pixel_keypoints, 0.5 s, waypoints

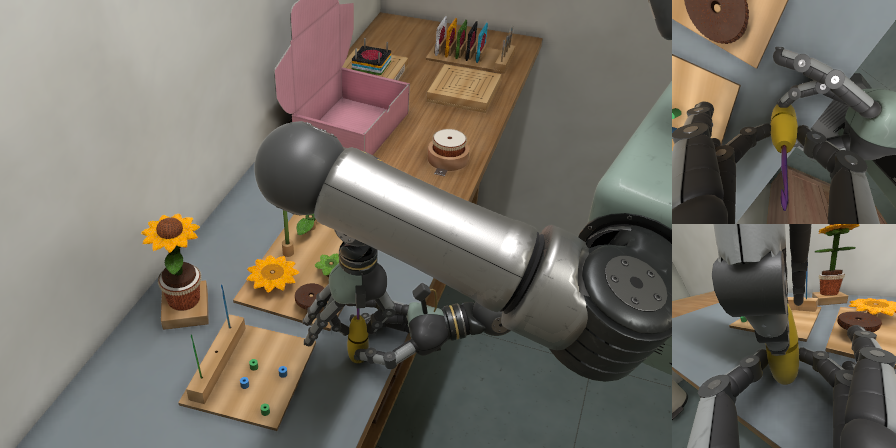R 44 203 1353, -98 22 3, -12 -64 76, 28, tips 0 -25 145, 23 78 145, 0 21 146, -23 78 145. L 37 172 1325, 2 76 65, 100 -5 3, 25, tips 0 22 144, 23 -84 143, 0 -21 146, -23 -83 143. Base. Camera 1061, -2 -77 -64

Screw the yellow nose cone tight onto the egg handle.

R593653500526687505524665496t500514496i500500500m500478491r500500500 L521575500535650500506652500t500502500i500500500m500499500r500498499 B500500500
